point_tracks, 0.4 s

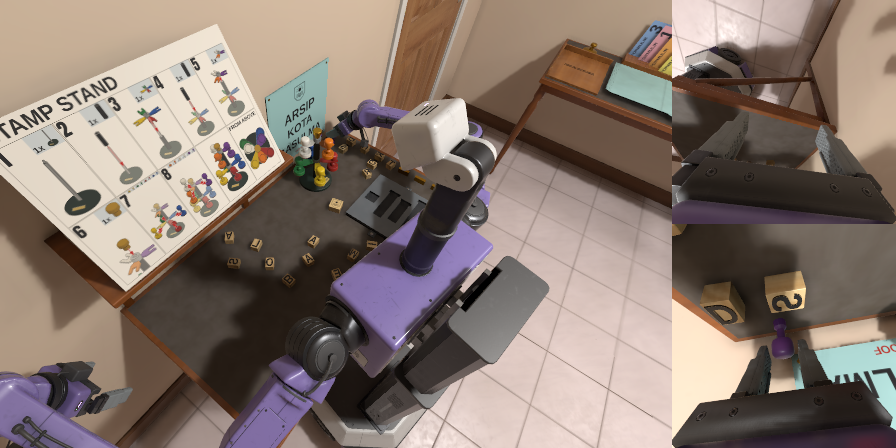R -10 -363 1320, -60 9 80, -59 63 -51, 39. L -475 325 686, 8 30 95, -89 -41 21, 94. Base. Camera 1673, 8 -58 -81
0: (351.7, 121.2, 1.225)
1: (336.8, 127.6, 1.335)
2: (328.0, 135.0, 1.305)
10: (51.4, 391.6, 0.572)
11: (83.3, 367.1, 0.698)
12: (124.4, 395.6, 0.674)
base: (0.000, 0.000, 0.000)

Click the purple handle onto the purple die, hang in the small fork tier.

0: (351.7, 121.3, 1.225)
1: (333.9, 130.1, 1.326)
2: (330.9, 132.6, 1.316)
10: (51.3, 391.7, 0.572)
11: (83.2, 367.2, 0.698)
12: (124.4, 395.7, 0.674)
